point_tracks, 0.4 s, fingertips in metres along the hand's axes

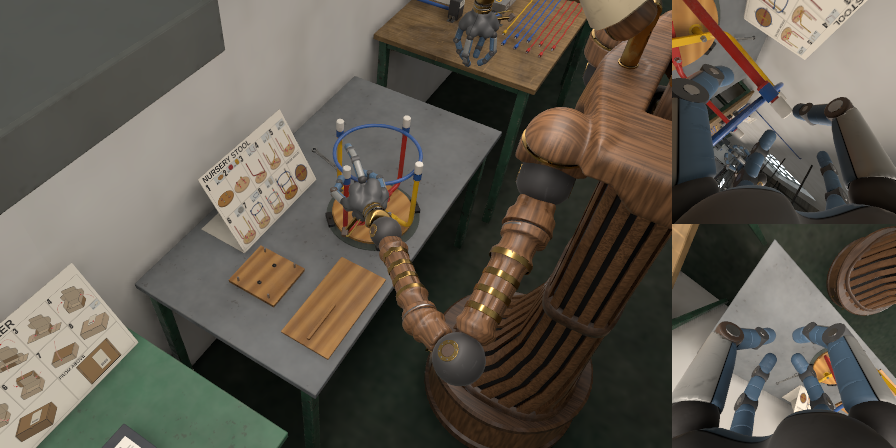R 474 -578 2087, -1 66 75, -57 62 -54, 40, tips 0 -30 179, 30 0 179, 0 30 179, -30 0 179. L 48 -138 1763, -28 -57 77, -95 27 -15, 42, tips 0 31 179, 99 0 179, 0 -31 179, -98 0 179. Base. Camera 1579, 1 -66 -75
0: (477.6, 25.6, 1.996)
1: (475.1, 52.8, 2.103)
2: (467.3, 60.9, 2.070)
3 thumb: (0.000, -0.030, 0.179)
4 index: (0.030, 0.000, 0.179)
5 middle: (0.000, 0.030, 0.179)
6 ring: (-0.030, 0.000, 0.179)
10: (364.4, 197.8, 1.671)
11: (341.2, 178.8, 1.759)
12: (361.2, 173.3, 1.768)
13 thumb: (0.000, 0.031, 0.179)
14 index: (0.099, 0.000, 0.179)
15 middle: (0.000, -0.031, 0.179)
16 ring: (-0.098, 0.000, 0.179)
base: (0.000, 0.000, 0.000)

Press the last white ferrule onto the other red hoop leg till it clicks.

0: (477.5, 25.6, 1.997)
1: (475.0, 52.8, 2.103)
2: (467.2, 60.9, 2.071)
10: (366.9, 189.6, 1.626)
11: (342.0, 180.4, 1.725)
12: (361.3, 172.6, 1.736)
13 thumb: (0.000, 0.030, 0.179)
14 index: (0.078, 0.000, 0.179)
16 ring: (-0.078, 0.000, 0.179)
